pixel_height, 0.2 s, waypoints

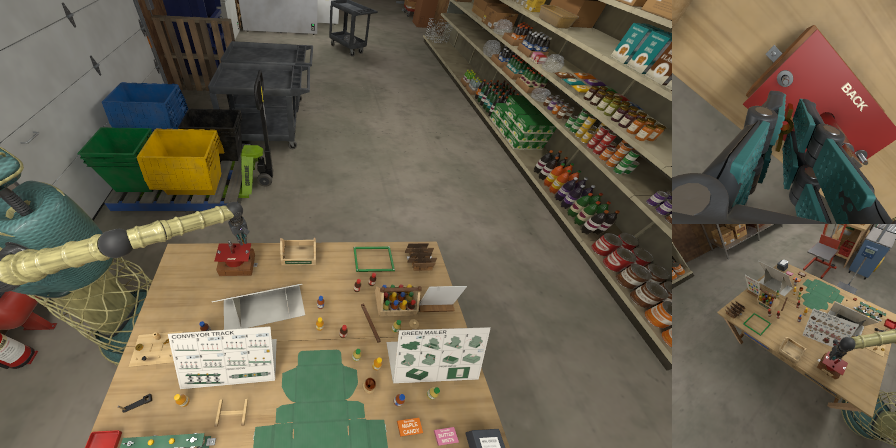R -445 1290 993, -1 100 0, -85 -1 -53, 11. Base. Camera 1518, 4 75 66, 100 -6 0

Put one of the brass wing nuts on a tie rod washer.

R242242196500499499489 B500500500
